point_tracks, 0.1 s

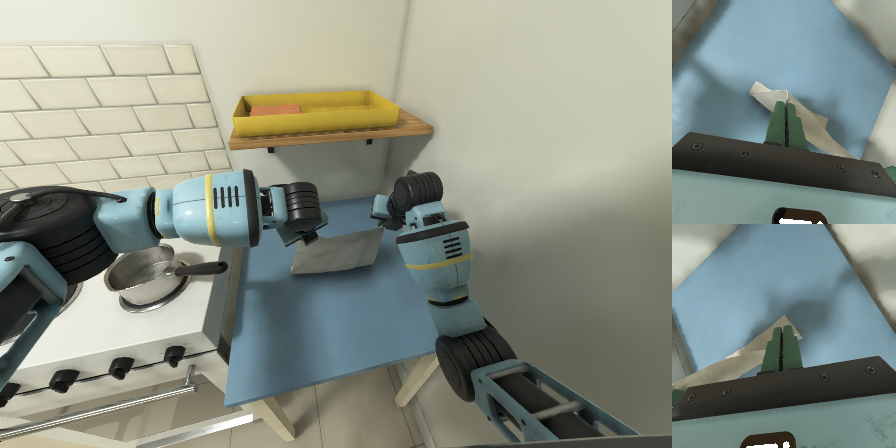R 132 -5 637, -13 28 95, 98 20 8, 2. L -88 29 598, -13 29 95, 84 -47 25, 2. Base. Head -3 40. Camera 1400, 0 -76 -64
0: (398.3, 206.4, 0.523)
1: (377.8, 220.5, 0.637)
2: (385.1, 222.0, 0.638)
10: (301.1, 220.6, 0.484)
11: (305.5, 231.9, 0.601)
12: (298.3, 235.9, 0.596)
base: (0.000, 0.000, 0.000)
head: (-0.048, 0.700)

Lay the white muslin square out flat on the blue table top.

0: (399.8, 217.3, 0.523)
1: (379.9, 230.9, 0.636)
2: (386.7, 232.3, 0.637)
10: (302.8, 232.6, 0.484)
11: (306.6, 243.3, 0.599)
12: (300.0, 247.1, 0.594)
